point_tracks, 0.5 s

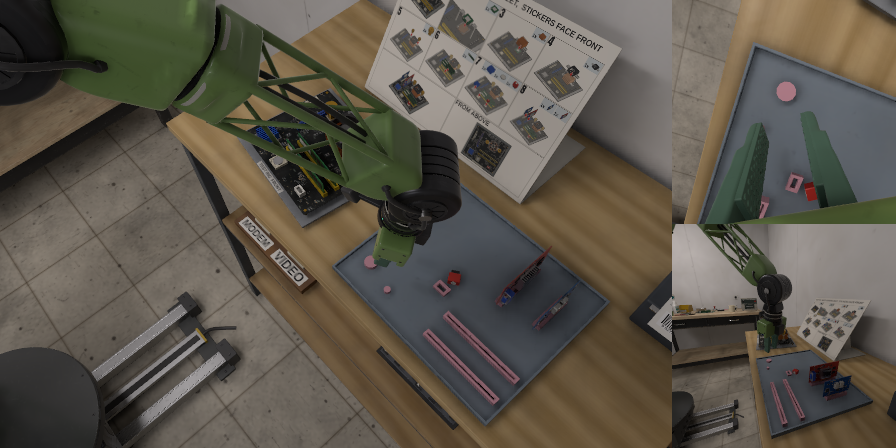R 77 45 883, -12 41 90, 26 -86 43, 31. Base. Camera 850, -8 -53 -84
0: (399.6, 219.3, 0.775)
1: (379.1, 264.8, 0.872)
2: (386.1, 236.8, 0.894)
base: (0.000, 0.000, 0.000)

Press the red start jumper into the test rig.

0: (423.1, 248.5, 0.764)
1: (396.4, 263.7, 0.880)
2: (419.0, 242.0, 0.886)
